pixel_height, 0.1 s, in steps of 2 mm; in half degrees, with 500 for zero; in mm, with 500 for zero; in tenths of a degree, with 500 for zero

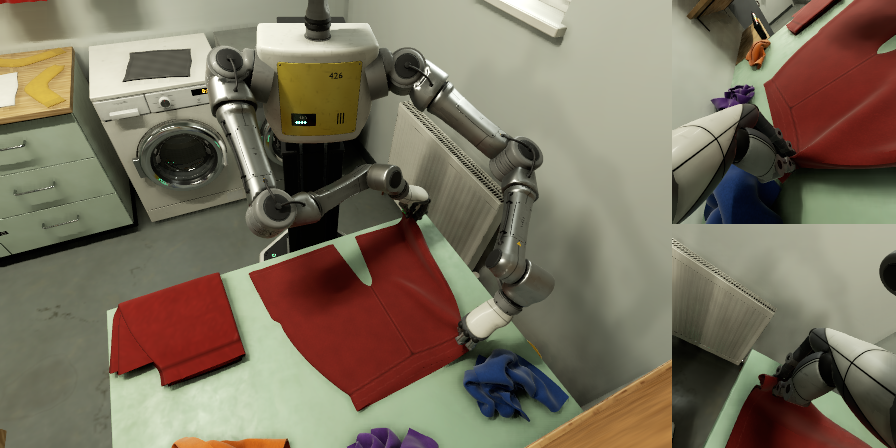R 287 869 817, 9 100 2, 96 -10 26, 0, tips 17 39 135, 25 53 135, 6 53 136, -11 52 132. L 381 895 412, 7 100 4, 85 -8 52, 1, tips 17 -39 135, 26 -55 136, 9 -57 136, -11 -52 132. Base. Camera 1748, 3 75 66, 100 -5 0

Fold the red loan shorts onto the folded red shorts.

R407210449501501496501t506545476i493476487m499485492 L465334432502499496499t507455475i492526486m497515492r500500500 B500500500
